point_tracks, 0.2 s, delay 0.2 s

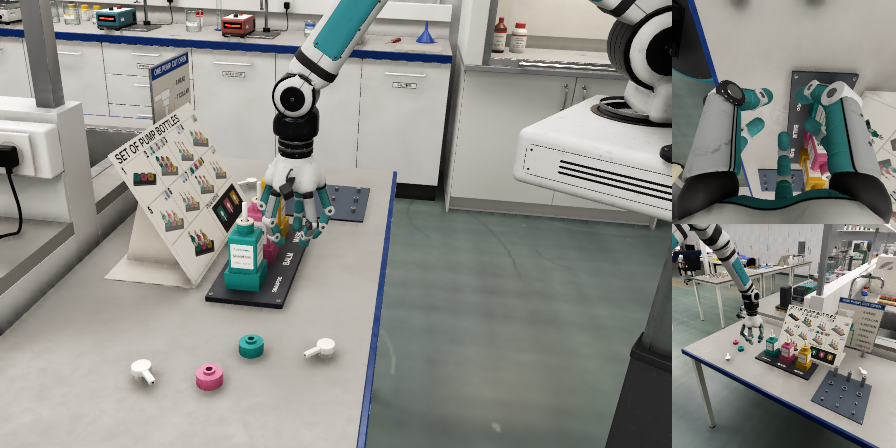R -75 15 1120, -4 91 42, -52 -38 77, 54, tips 0 -35 146, 34 -11 146, 21 28 146, -21 28 146, -33 -11 146. Base. Camera 633, 4 -91 -42
0: (294.4, 168.5, 1.069)
1: (303.1, 239.3, 1.091)
2: (284.1, 223.3, 1.148)
3: (0.000, -0.035, 0.146)
4: (0.034, -0.011, 0.146)
5: (0.021, 0.028, 0.146)
6: (-0.021, 0.028, 0.146)
7: (-0.033, -0.011, 0.146)
base: (0.000, 0.000, 0.000)

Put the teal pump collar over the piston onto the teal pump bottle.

0: (268.8, 205.9, 1.004)
1: (286.9, 276.8, 1.038)
2: (251.2, 265.0, 1.070)
6: (-0.020, 0.028, 0.146)
